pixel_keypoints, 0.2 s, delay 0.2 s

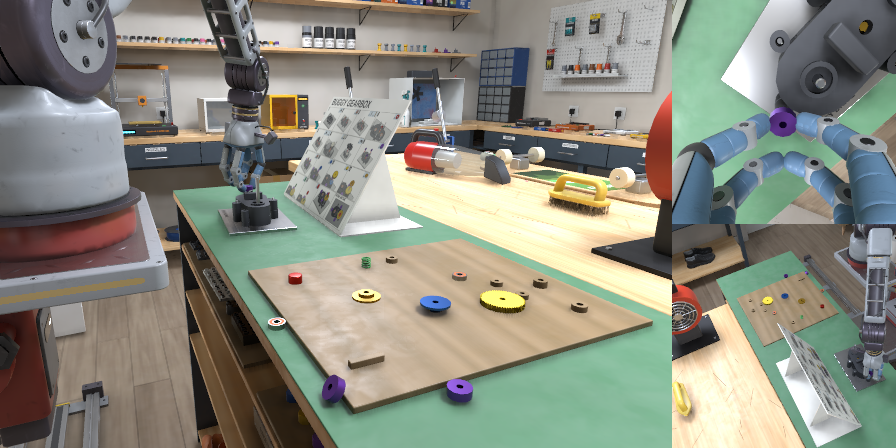R -223 -97 1151, -11 93 34, -50 25 -83, 19, tips 18 -18 147, 18 17 147, -18 6 144, -18 -7 144. Base. Camera 289, 0 -96 -27

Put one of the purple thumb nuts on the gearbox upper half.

R408363500414436496405439515t500512496i500485495m500495498r500505498 B500500500
